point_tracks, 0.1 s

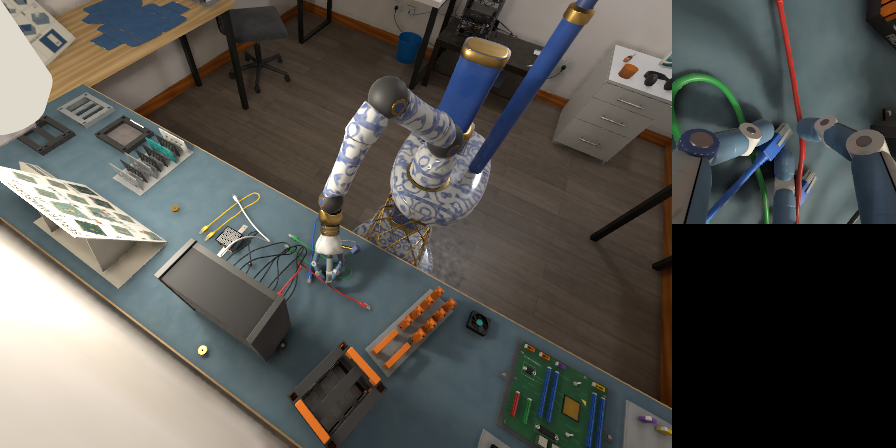R -25 172 990, -4 96 28, -84 12 -54, 23, tips 0 -18 146, 18 11 147, -17 10 146. Base. Camera 953, 7 -52 -85
0: (328.6, 241.4, 0.957)
1: (333.0, 275.3, 1.002)
2: (321.5, 278.2, 0.979)
3: (0.000, -0.018, 0.146)
4: (0.018, 0.011, 0.147)
5: (-0.017, 0.010, 0.146)
base: (0.000, 0.000, 0.000)

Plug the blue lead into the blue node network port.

0: (328.4, 239.1, 0.962)
1: (333.0, 272.8, 1.008)
2: (321.0, 275.8, 0.984)
3: (0.000, -0.020, 0.146)
4: (0.018, 0.010, 0.146)
5: (-0.018, 0.011, 0.147)
